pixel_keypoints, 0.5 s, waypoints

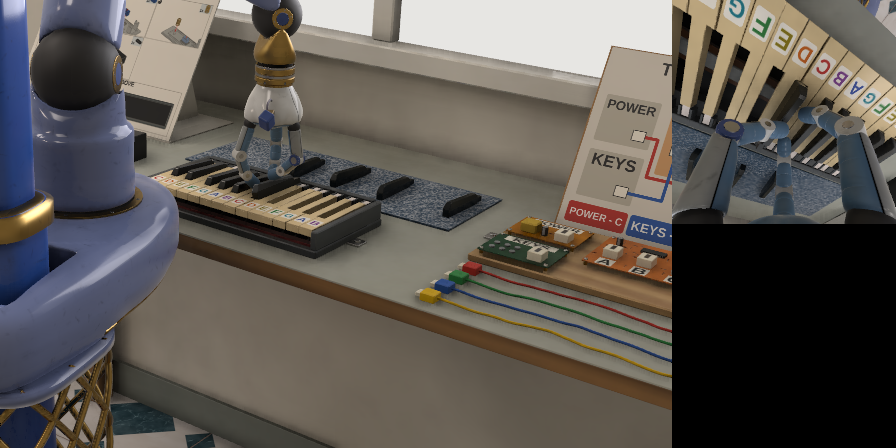R -99 -72 1727, -5 93 35, -83 -24 50, 22, tips 0 -3 135, 24 14 147, -23 14 147. Base. Camera 611, 5 -93 -35

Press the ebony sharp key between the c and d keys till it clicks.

R438316500447433499423424500t500507506i500499500m500500500 B500500500
